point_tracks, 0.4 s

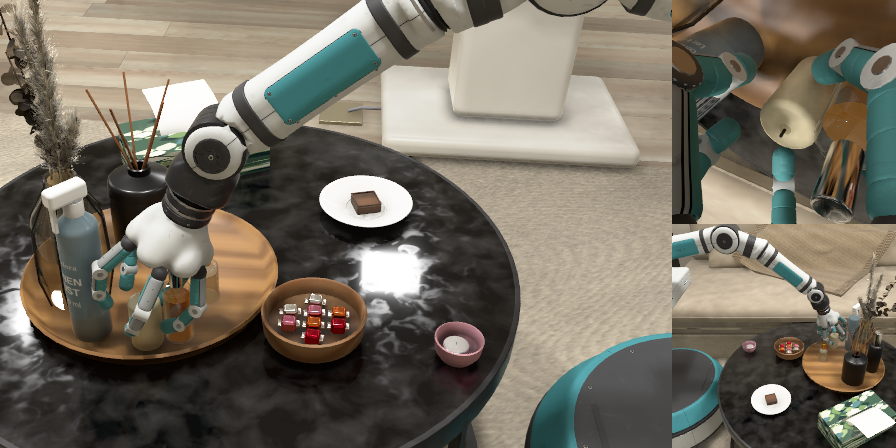R -242 100 1046, -45 76 47, 52 65 -55, 66, tips 0 -41 146, 39 -12 147, 24 33 147, -24 33 147, -39 -13 146. Camera 762, 4 -82 -57
0: (174.8, 231.0, 0.989)
1: (126.4, 280.0, 1.069)
2: (153.5, 328.8, 1.022)
3: (0.000, -0.041, 0.146)
4: (0.039, -0.012, 0.147)
5: (0.024, 0.033, 0.147)
6: (-0.024, 0.033, 0.147)
7: (-0.039, -0.013, 0.146)

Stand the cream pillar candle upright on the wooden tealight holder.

0: (174.7, 232.1, 0.990)
1: (127.0, 282.1, 1.069)
2: (152.5, 328.3, 1.024)
3: (0.000, -0.038, 0.146)
4: (0.036, -0.012, 0.147)
5: (0.022, 0.030, 0.147)
6: (-0.022, 0.030, 0.147)
7: (-0.036, -0.012, 0.146)
